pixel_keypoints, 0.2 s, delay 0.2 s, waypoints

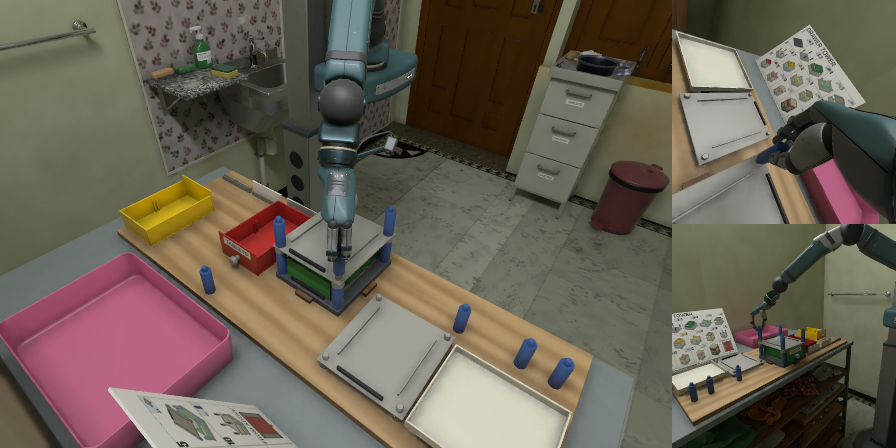R 8 40 688, -2 78 63, -12 62 -77, 12, tips 15 34 124, 24 60 125, 5 62 125. Base. Camera 1486, 2 -78 -63

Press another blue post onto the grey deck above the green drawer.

R506450510504531502503543515t502531486i496485493m500484492 B499500500
